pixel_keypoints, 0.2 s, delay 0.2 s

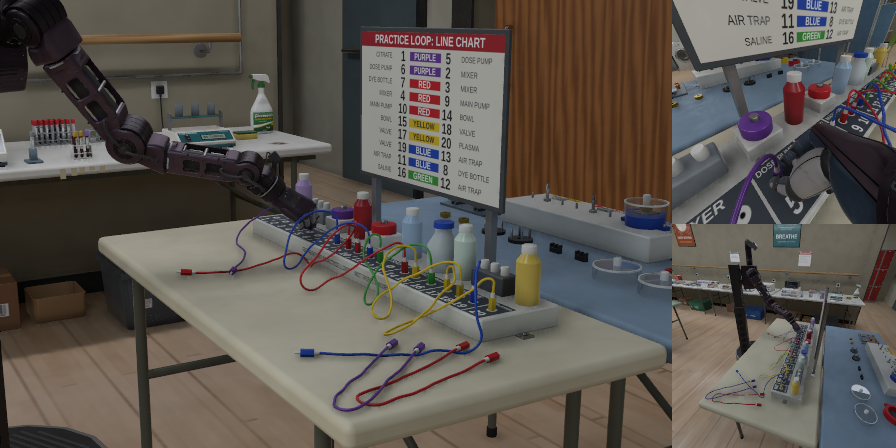R -60 -2 2080, 24 60 76, 85 24 -46, 1, tips 12 29 105, 14 48 105, 6 38 53, -8 36 47, -18 35 42. Base. Camera 526, 0 -97 -22

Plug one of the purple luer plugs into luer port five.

R459453502470502501476504502t505528487i504474486m500500501r500500500l501499501 B500500500
